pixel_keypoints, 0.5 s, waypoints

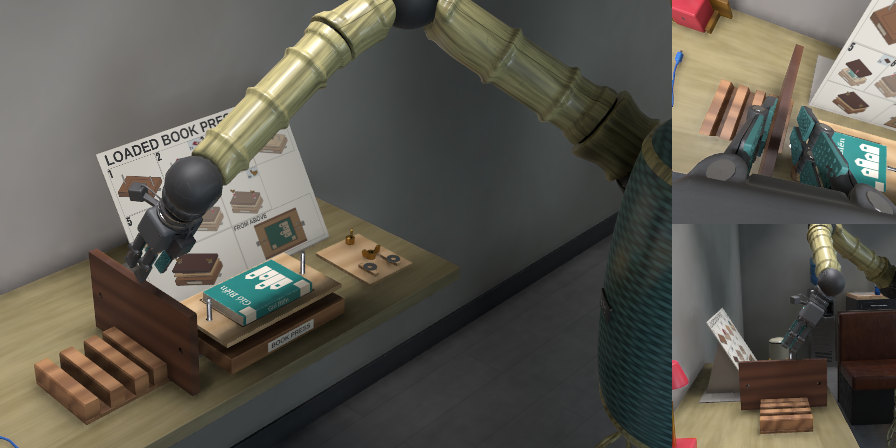R -311 60 1768, -43 51 74, 70 -33 63, 30. Camera 1139, 3 -87 -49

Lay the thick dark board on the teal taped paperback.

R324521524290581523315566522
